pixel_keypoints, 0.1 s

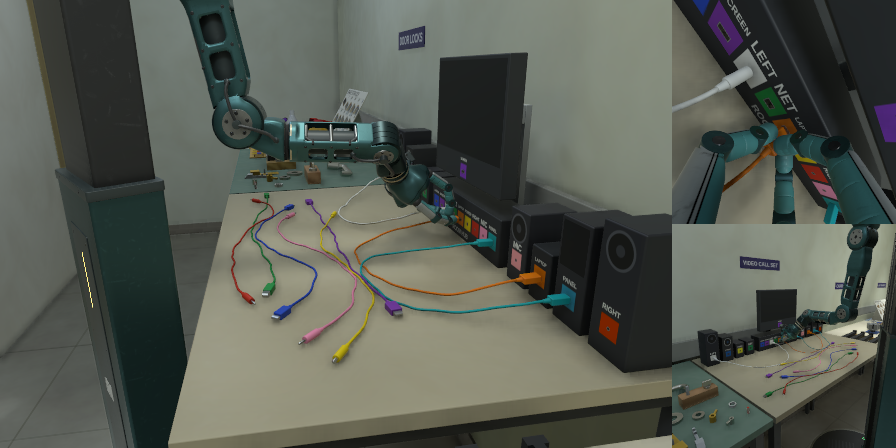R 244 -25 1052, 81 50 30, 42 -15 -89, 8, tips 0 -16 153, -2 -1 143, -15 9 153. Base. Camera 1210, -3 -95 -30

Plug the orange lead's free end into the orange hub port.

R569438500609483497615480503t500499500i501501500m499500500 B500500500
